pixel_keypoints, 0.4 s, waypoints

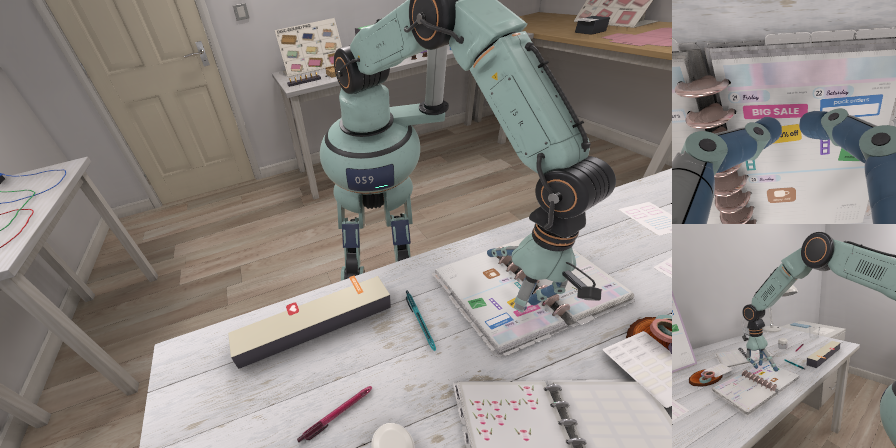R 367 141 630, 9 78 62, -96 -9 26, 81, tips 0 -11 148, 18 11 147, -98 57 127. Base. Camera 1353, -14 -77 -62

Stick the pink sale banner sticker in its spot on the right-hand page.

R704556518708636510649608515i500500500m500500500 B500500500
